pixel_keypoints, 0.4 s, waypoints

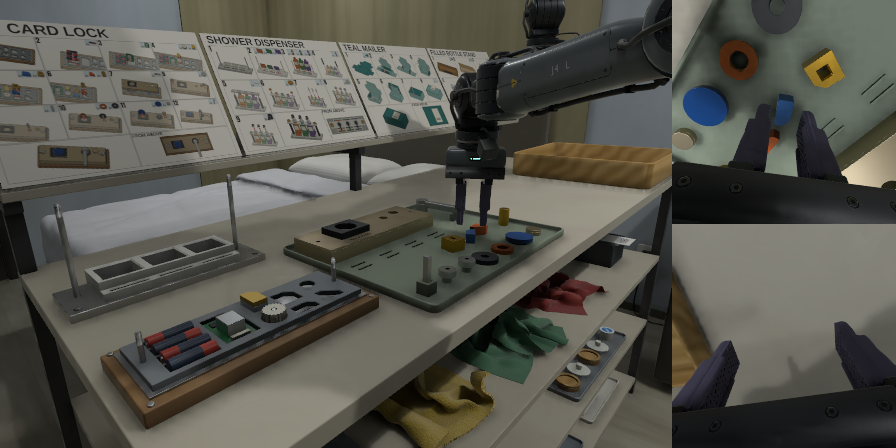R 495 -293 1074, 3 96 29, -73 22 -65, 94. L 241 -12 772, 3 96 29, -96 -6 28, 28. Base. Camera 271, -3 -96 -29

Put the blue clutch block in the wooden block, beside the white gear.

R703245500 L636409510619507509647509509 B500500500
